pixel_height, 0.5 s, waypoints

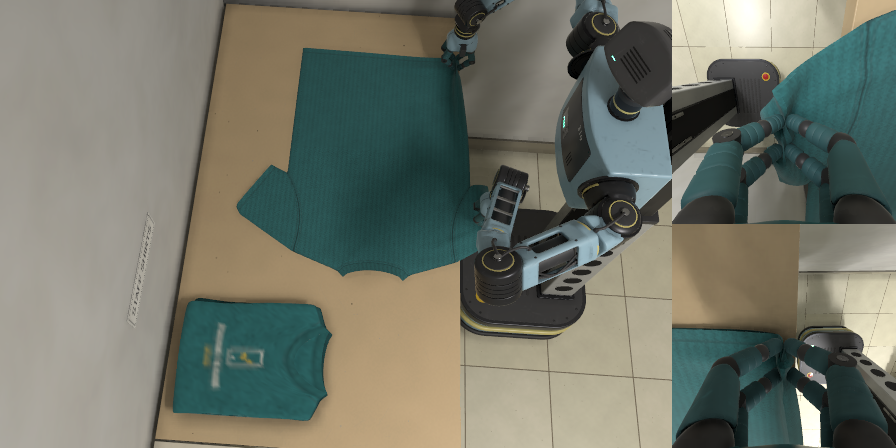R 370 1617 1186, 0 100 0, 100 0 -7, 0, tips 19 -9 129, 19 8 129, -19 9 129, -19 -8 129. L 422 1612 687, 0 100 0, -100 0 7, 0, tips 19 9 129, 19 -6 128, -19 -8 129, -19 8 129. Base. Camera 1651, 1 92 38, 100 -1 0

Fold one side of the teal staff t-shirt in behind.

R456061034500500500499t500520489i500470479m500469478r500531479 L490218039500500500500t500479488i500530479m500531478r500469479 B500500500
